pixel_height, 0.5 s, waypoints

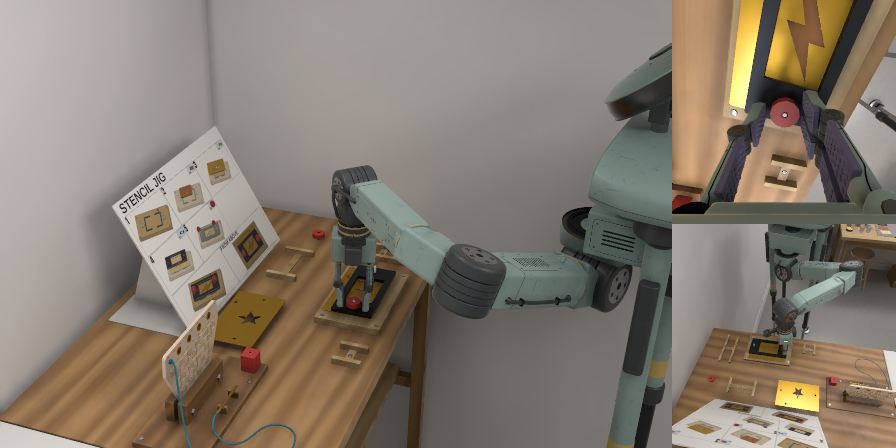R 41 995 1555, 0 100 0, 100 0 -7, 37. Base. Camera 1048, 0 47 88, 100 -1 0

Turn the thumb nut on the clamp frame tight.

R352296054500376500500 B500500500
